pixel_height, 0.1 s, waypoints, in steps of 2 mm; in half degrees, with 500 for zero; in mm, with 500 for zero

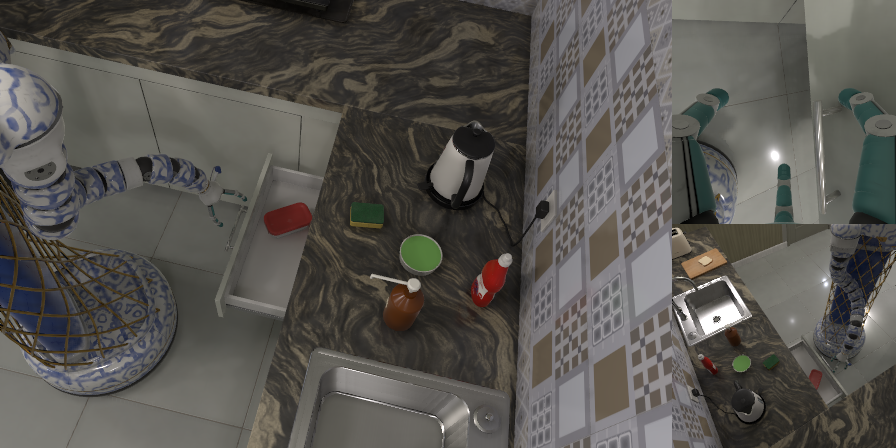R -245 1741 1128, 44 89 10, 62 -22 -75, 129, tips 0 -73 146, 63 36 147, -63 36 147. Camera 2254, 8 85 52, 100 -9 0

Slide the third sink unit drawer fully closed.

R239208257500499500499t500500500i500500500m500500500
